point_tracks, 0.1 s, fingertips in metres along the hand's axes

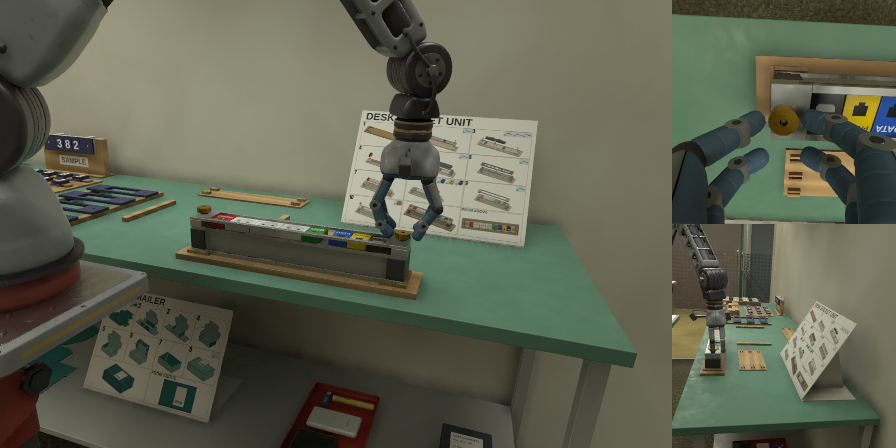R 115 5 739, -3 93 36, -97 -11 20, 29, tips 19 -23 146, 18 22 146, -18 22 147, -18 -22 146. Base. Camera 322, 4 -95 -30
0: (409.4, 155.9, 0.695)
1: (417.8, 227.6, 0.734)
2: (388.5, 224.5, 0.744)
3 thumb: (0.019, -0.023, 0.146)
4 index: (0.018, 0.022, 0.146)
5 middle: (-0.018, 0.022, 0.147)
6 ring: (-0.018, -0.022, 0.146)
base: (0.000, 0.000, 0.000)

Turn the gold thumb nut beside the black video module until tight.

0: (409.8, 155.9, 0.695)
1: (415.8, 227.5, 0.734)
2: (391.6, 224.6, 0.743)
3 thumb: (0.019, -0.019, 0.146)
4 index: (0.018, 0.018, 0.146)
5 middle: (-0.018, 0.017, 0.146)
6 ring: (-0.018, -0.018, 0.146)
